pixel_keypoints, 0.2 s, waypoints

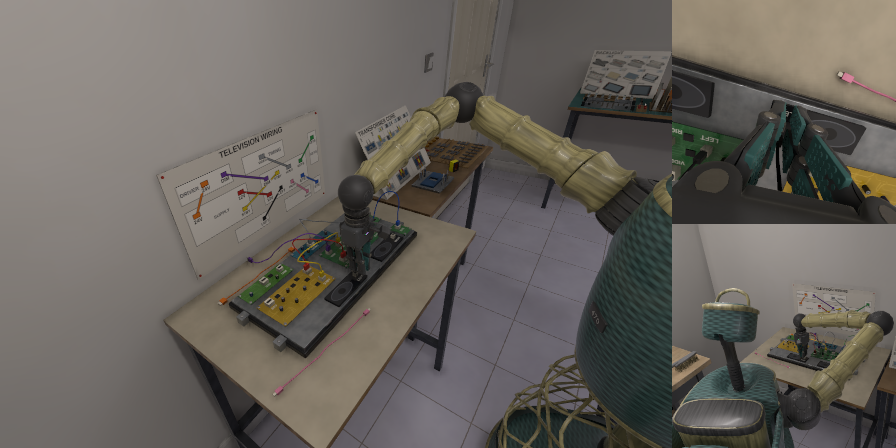R 66 114 962, 8 83 55, -60 48 -63, 9. Base. Camera 718, -7 -83 -55

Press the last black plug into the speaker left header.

R522506496526556493521561499 B500500500
